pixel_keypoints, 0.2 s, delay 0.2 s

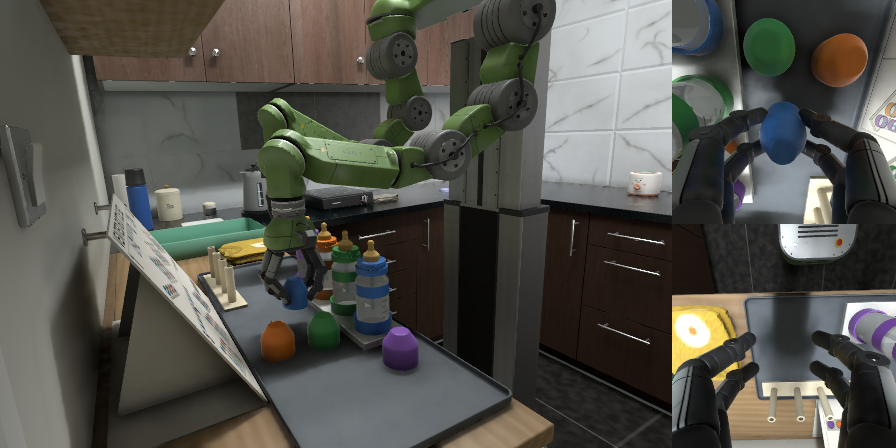R -138 -24 1046, 5 98 22, 48 17 -86, 56, tips 19 -36 147, 18 36 147, -18 36 147, -18 -37 147. L -78 130 733, 4 97 22, -88 14 -46, 29, tips 19 21 145, 18 -24 145, -18 -22 145, -18 23 145. Base. Camera 354, -5 -97 -22

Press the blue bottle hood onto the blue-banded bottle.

R444418500443482503454488496t500500500i500500500m500500500r500500500 L484413431481519431495512438t499476490i500537482m500535483r500463481 B500500500
